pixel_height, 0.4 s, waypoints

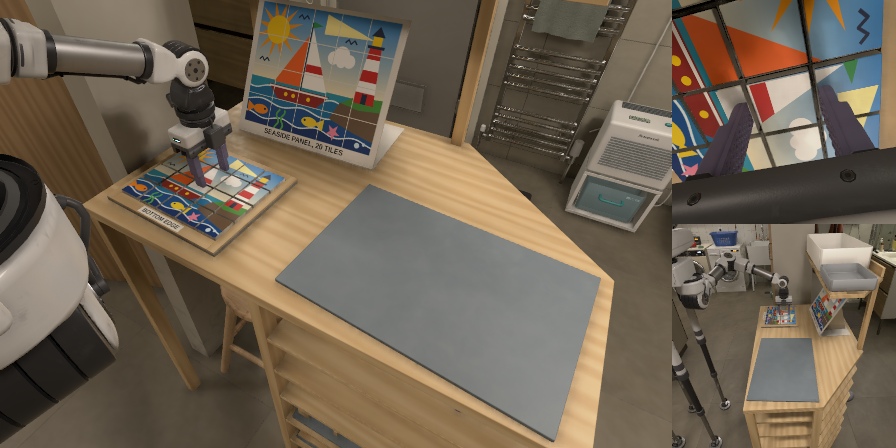R -256 509 682, 0 100 0, 54 0 84, 55. Base. Camera 539, 0 69 72, 100 1 0

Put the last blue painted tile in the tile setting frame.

R211169036500500500507 B500500500
